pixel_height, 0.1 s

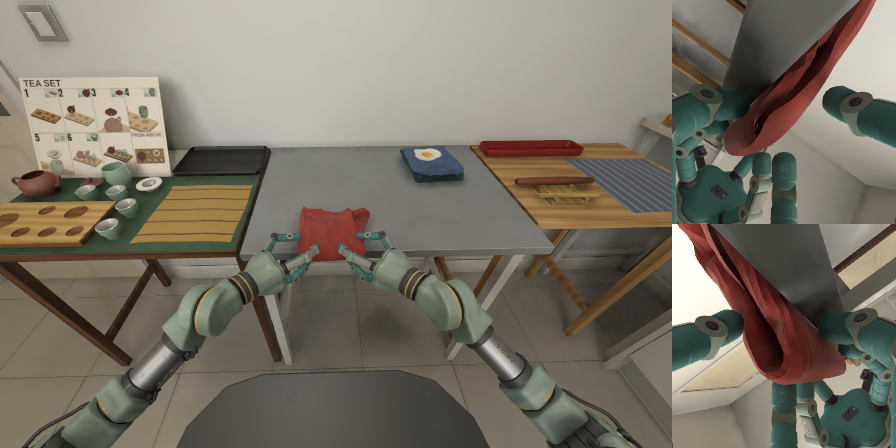R 37 462 433, -70 13 70, -61 39 -69, 51, tips 0 -36 145, 28 16 145, -28 16 145. L -69 462 431, 66 13 74, -65 -39 65, 51, tips 0 35 145, 28 -16 145, -28 -16 145. Base. Camera 486, 0 67 75, 100 0 0

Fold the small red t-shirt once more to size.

R351247023500500500499t500498502i504503502m495503502 L305248024500500500499t500502502i504497502m496497502 B500500500
